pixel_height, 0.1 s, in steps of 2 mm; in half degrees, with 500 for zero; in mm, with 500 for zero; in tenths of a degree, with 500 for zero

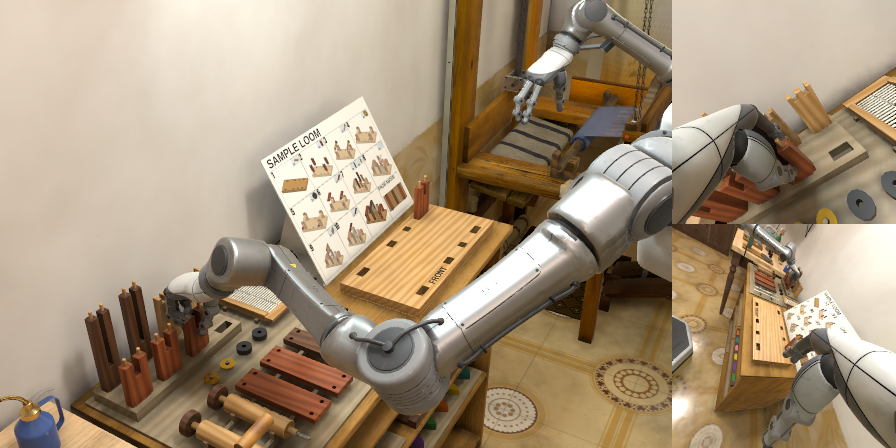R 470 675 1649, 0 100 -1, -88 0 -47, 104, tips 9 -10 133, 26 112 135, 6 113 135, -10 43 72. L -277 842 1082, -11 99 6, 85 13 -50, 13, tips 16 -35 135, 26 -64 136, 7 -64 136, -11 -43 71. Base. Camera 1678, -1 51 86, 100 2 0

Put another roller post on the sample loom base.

R542112501t500500500i500500500m500500500r500500500 L193316426500500500487t502482494i498508497m500508496r500500497 B500500500
